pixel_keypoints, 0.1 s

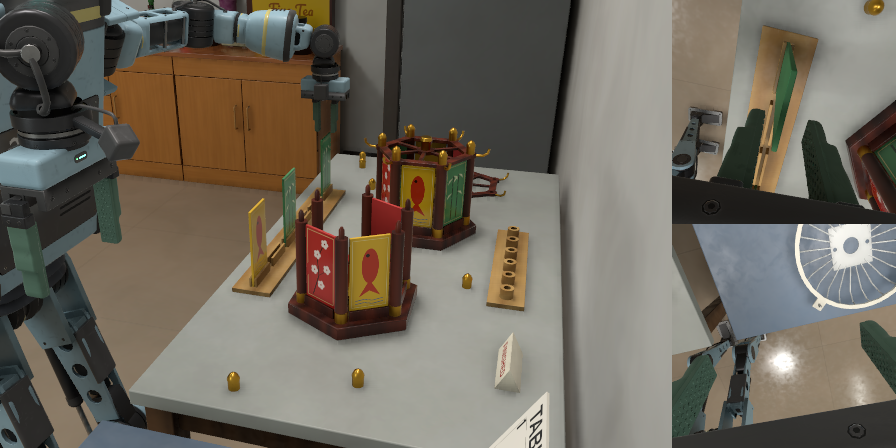R -260 32 694, 0 91 41, -29 40 -87, 110. L -26 -241 1716, 0 91 41, 96 11 -25, 30. Base. Camera 690, 0 -91 -42

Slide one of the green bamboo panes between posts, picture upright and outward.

R222375500278507500198591500 L488293505498365505479363505 B500500500
